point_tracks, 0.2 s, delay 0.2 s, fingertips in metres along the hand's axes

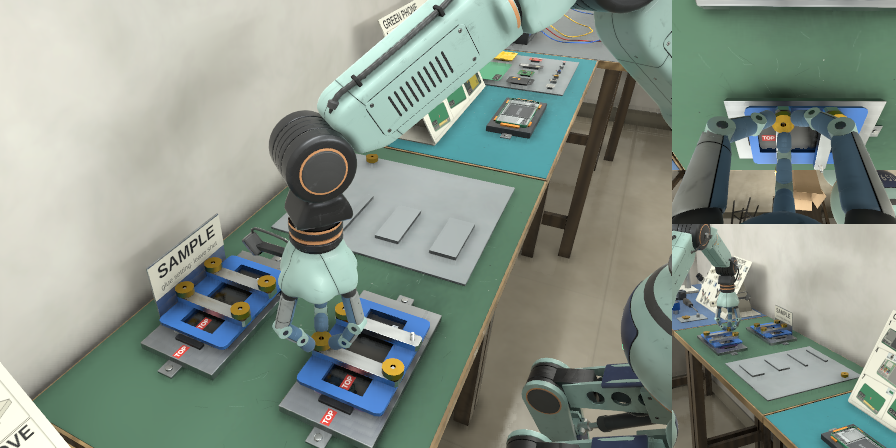R -17 140 684, 3 83 56, 85 -32 43, 21, tips 0 -20 145, 16 8 145, -15 9 145. Base. Camera 554, -2 -83 -56
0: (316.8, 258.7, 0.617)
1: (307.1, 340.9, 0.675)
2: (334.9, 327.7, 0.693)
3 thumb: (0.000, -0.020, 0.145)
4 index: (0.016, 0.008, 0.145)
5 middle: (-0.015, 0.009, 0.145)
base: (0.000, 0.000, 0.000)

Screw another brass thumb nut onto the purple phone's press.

0: (317.0, 259.4, 0.617)
1: (310.1, 344.6, 0.671)
2: (332.1, 325.3, 0.697)
3 thumb: (0.000, -0.021, 0.145)
4 index: (0.017, 0.009, 0.145)
5 middle: (-0.016, 0.010, 0.145)
